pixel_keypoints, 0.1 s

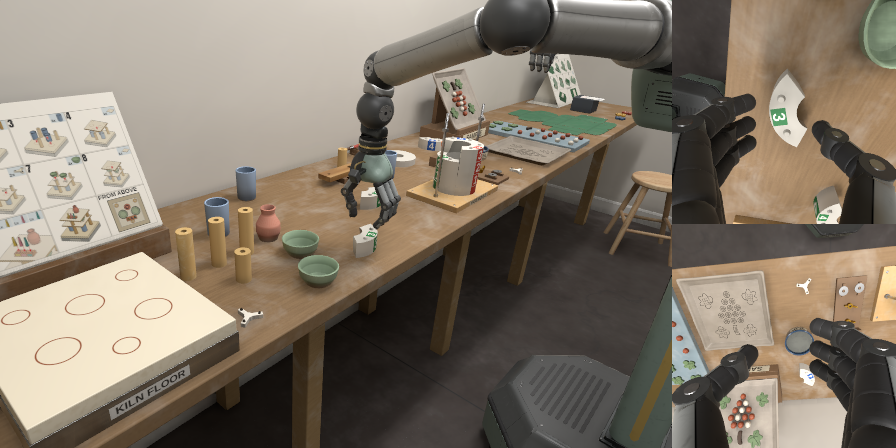R 688 -524 1575, -4 90 43, -68 29 -67, 49, tips 0 -35 144, 23 33 146, 0 33 146, -23 33 146. L 71 -21 1069, -4 90 42, -85 -25 47, 54, tips 0 37 145, 23 -35 147, 0 -35 146, -23 -35 147. Base. Camera 536, 5 -90 -44

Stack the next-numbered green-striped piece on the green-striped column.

R714205500710262502701264498t500500500i500501500m500501500r500501500 L534410502515479503546493500t500500500i500500500m500500500r500500500 B500500500
